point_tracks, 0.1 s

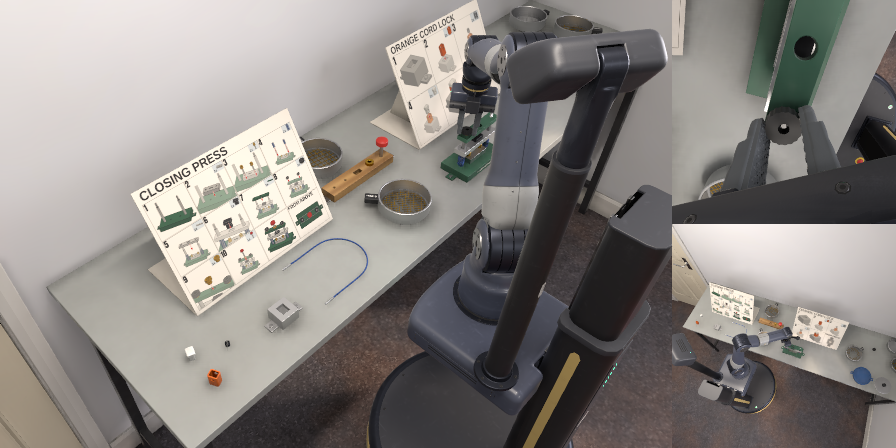R 341 -246 1548, 0 71 71, 98 15 -14, 27. Base. Camera 1060, 0 -71 -71
0: (474.0, 88.2, 1.463)
1: (457.1, 127.2, 1.551)
2: (475.4, 129.4, 1.544)
base: (0.000, 0.000, 0.000)

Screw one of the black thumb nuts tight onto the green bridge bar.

0: (474.2, 88.3, 1.463)
1: (458.9, 127.2, 1.552)
2: (474.0, 129.4, 1.545)
